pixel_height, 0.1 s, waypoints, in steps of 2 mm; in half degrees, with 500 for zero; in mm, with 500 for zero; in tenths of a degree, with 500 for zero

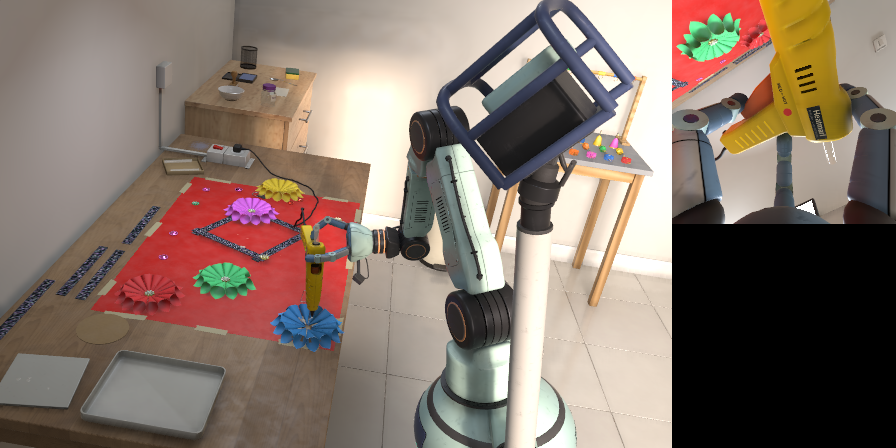R 36 775 1404, -99 12 -6, -8 -87 -49, 75, tips 0 -53 146, 61 33 147, -13 8 132. Base. Camera 1722, 6 45 89, 99 -13 0

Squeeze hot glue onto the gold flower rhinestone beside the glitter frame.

R303221470477545494486t499511499i496498501m502494497 B500499500
